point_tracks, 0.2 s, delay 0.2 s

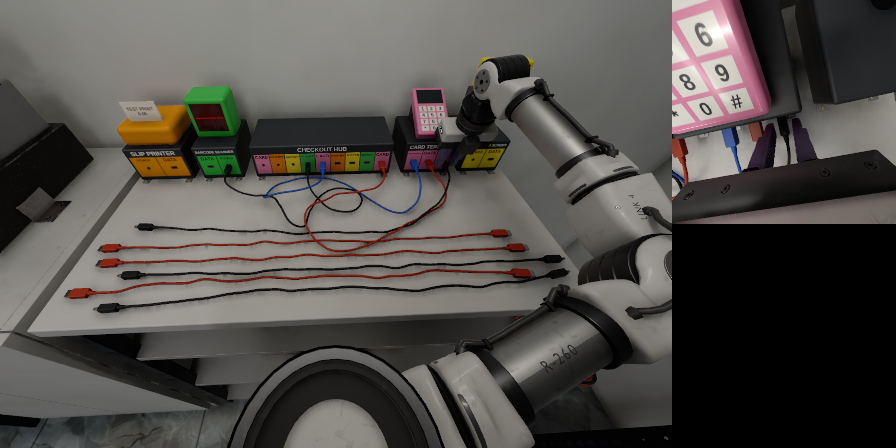R 279 -159 641, -1 40 91, 100 -3 3, 23. Base. Head 0 49. Camera 429, 0 -66 -75
0: (469.4, 123.7, 0.532)
1: (437.4, 160.2, 0.641)
2: (454.4, 159.8, 0.642)
base: (0.000, 0.000, 0.000)
head: (-0.002, 0.849)

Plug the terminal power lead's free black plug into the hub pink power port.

0: (476.2, 118.2, 0.505)
1: (440.8, 157.6, 0.613)
2: (458.1, 156.6, 0.616)
head: (-0.002, 0.846)
